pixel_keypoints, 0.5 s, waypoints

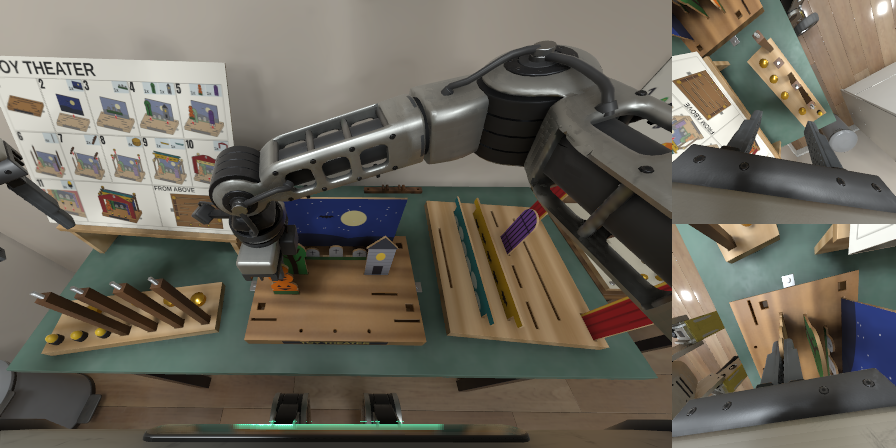R -103 82 439, 0 62 79, 1 -79 62, 3. L -374 12 301, 0 62 79, -71 56 -44, 60. Base. Head 0 52. Camera 527, 0 -61 -79

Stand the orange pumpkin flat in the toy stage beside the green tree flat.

R426511511440586494444554523 L099388500 B500500500 E500500
